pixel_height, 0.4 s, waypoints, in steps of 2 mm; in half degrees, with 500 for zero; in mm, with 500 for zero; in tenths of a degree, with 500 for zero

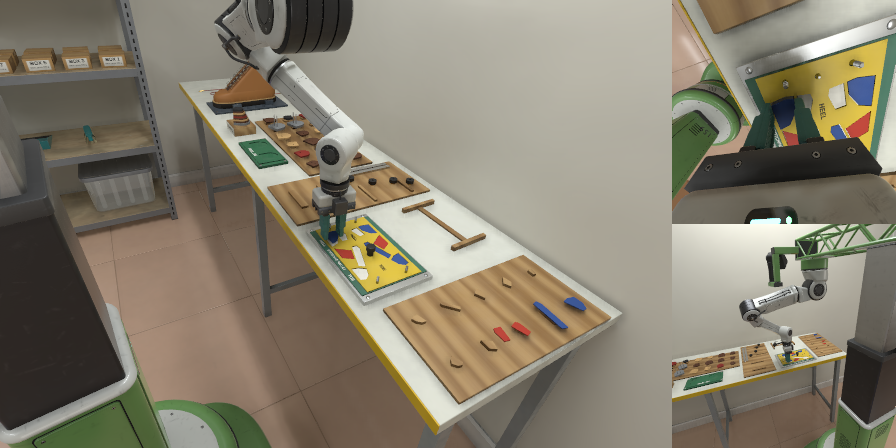R 17 563 781, 0 100 0, 92 0 39, 31. Base. Camera 1450, 3 57 82, 100 -5 0

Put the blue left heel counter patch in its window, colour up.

R331232441500500500494 B500500500
